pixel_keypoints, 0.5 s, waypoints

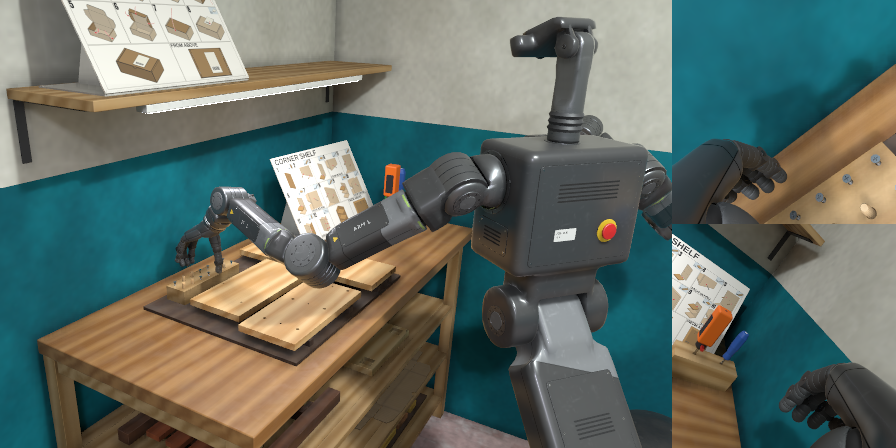R 547 -170 1706, -27 73 63, -50 -66 56, 70, tips 15 4 124, 21 89 125, 4 89 125, -12 90 122, -28 91 108. L -343 104 1502, -3 94 34, 86 20 -46, 82, tips 15 2 125, 21 -96 125, 4 -95 125, -12 -96 122, -28 -97 106. Base. Camera 689, 3 -94 -34

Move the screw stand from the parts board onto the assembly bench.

R702363500693427500672399500t500500500i500499500m500500500r500500500l500500500 L367514509385586507354570510t500500500i501500499m500499500r500500500l500500500 B500500500
